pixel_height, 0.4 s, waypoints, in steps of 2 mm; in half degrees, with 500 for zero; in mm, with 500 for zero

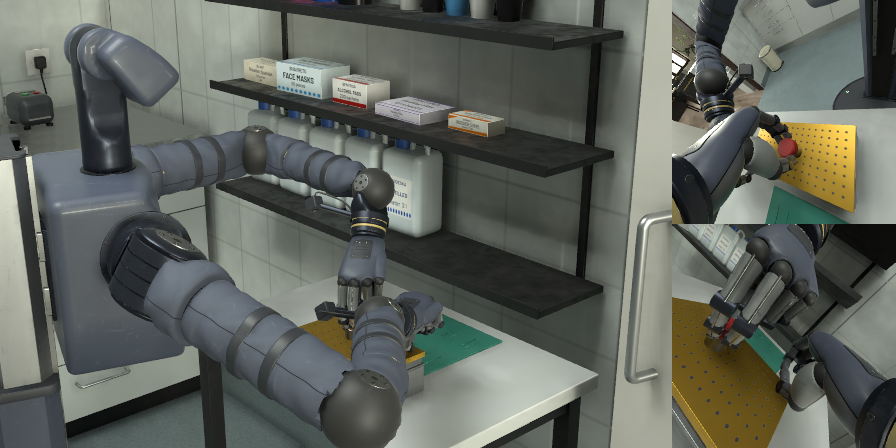R 117 710 1451, 21 87 45, 36 -50 79, 0, tips 17 40 105, 20 52 107, 7 44 68, -10 41 61, -21 40 55. L 17 682 1479, 0 100 0, 23 0 97, 24, tips 15 -28 124, 24 -66 125, 6 -66 125, -10 -42 56, -22 -42 51. Camera 1589, -1 33 94, 100 2 0

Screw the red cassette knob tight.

R414340438500500500500t500499500i500499499m500500500r500500500l500500500 L352317453500603500485t501484496i499508498m499509497r500500500l500500500
